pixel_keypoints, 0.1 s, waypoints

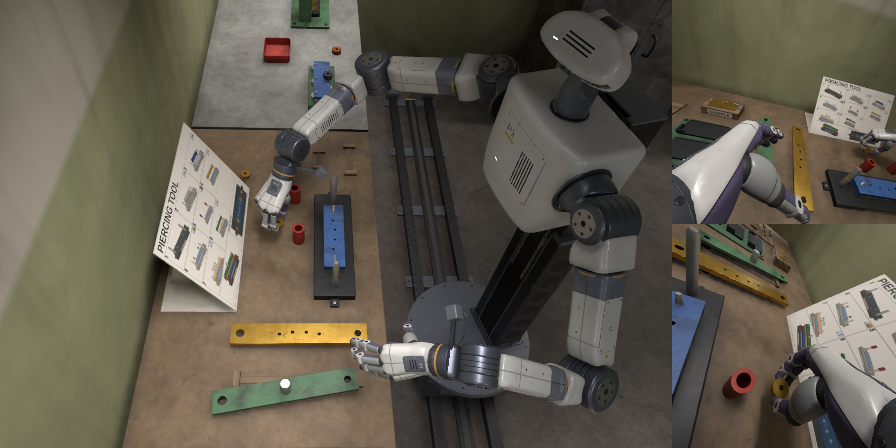R -161 -7 1458, -5 61 79, -49 68 -55, 21, tips 15 29 124, 25 66 126, 6 64 125, -10 43 56, -22 42 51. L 94 229 1083, -31 -18 93, 93 -26 26, 96, tips 15 12 123, 21 -106 124, 4 -106 125, -13 -107 122, -28 -104 102. Base. Camera 1219, 4 -61 -79

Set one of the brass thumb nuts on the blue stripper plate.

R450452476453491475448501480t502520494i498489497m500490496r500500500l501499501 L569701499 B500500500
